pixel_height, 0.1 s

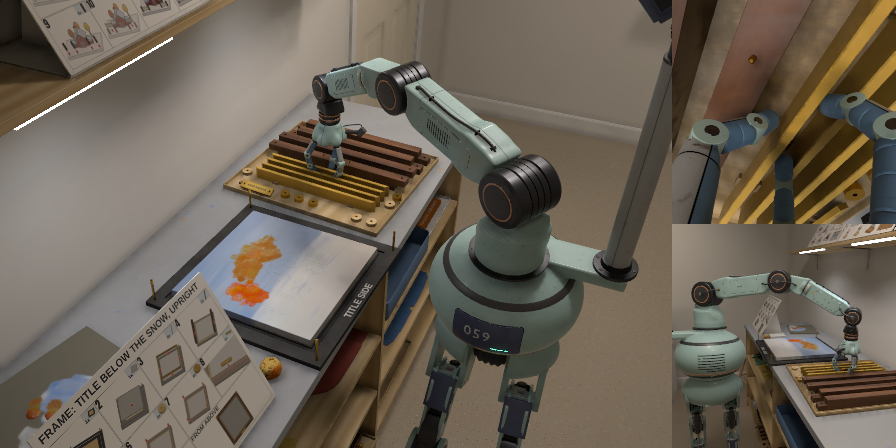R -7 1069 1754, 0 100 0, -47 0 -88, 48, tips 0 -14 146, 36 21 146, -36 20 147. Base. Camera 1110, 1 59 81, 100 -1 0

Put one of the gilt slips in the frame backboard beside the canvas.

R328167041500500500501t500500500i500500500m501499500 B500500500
